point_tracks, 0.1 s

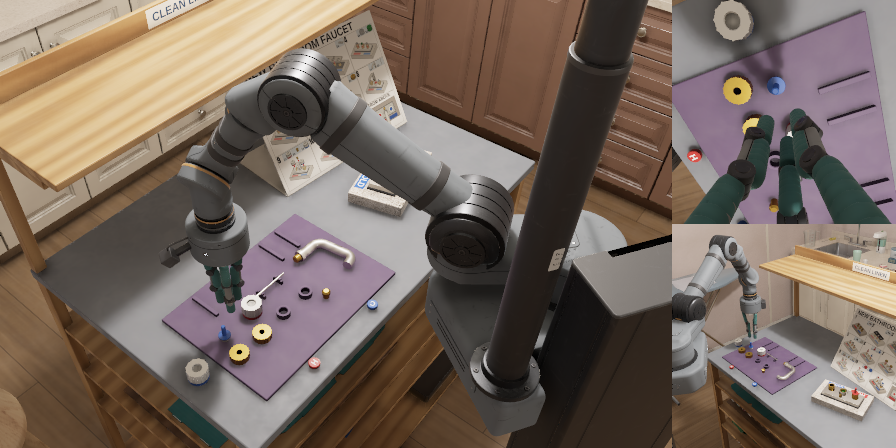R -194 135 1252, 0 72 70, -96 -20 21, 20. Base. Camera 1072, 0 -72 -70
0: (220.5, 252.2, 1.168)
1: (238.5, 299.9, 1.247)
2: (218.3, 295.1, 1.256)
base: (0.000, 0.000, 0.000)

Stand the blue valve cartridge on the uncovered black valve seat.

0: (213.3, 265.5, 1.166)
1: (231.2, 312.6, 1.245)
2: (210.9, 307.6, 1.253)
